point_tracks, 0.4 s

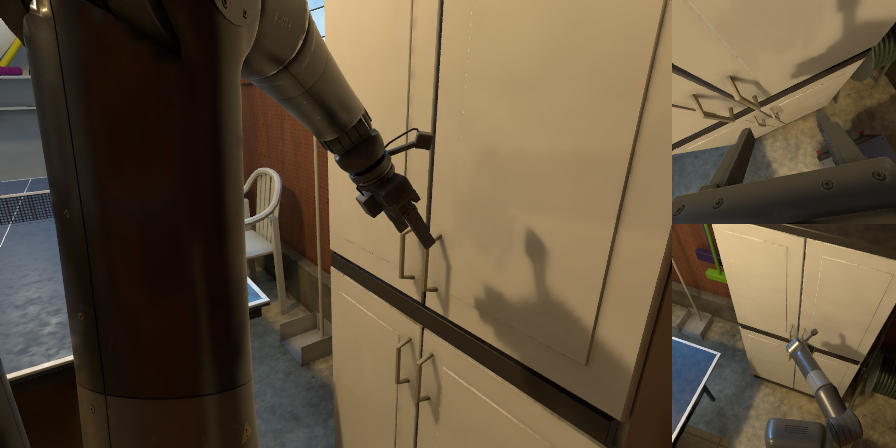R 131 14 681, 55 71 45, 35 29 -89, 74. Camera 1362, -2 -95 -32
0: (376.7, 177.4, 0.627)
1: (398.5, 222.9, 0.723)
2: (427.5, 240.3, 0.639)

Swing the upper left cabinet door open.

0: (336.8, 191.7, 0.704)
1: (364.0, 221.8, 0.807)
2: (390.7, 235.9, 0.730)
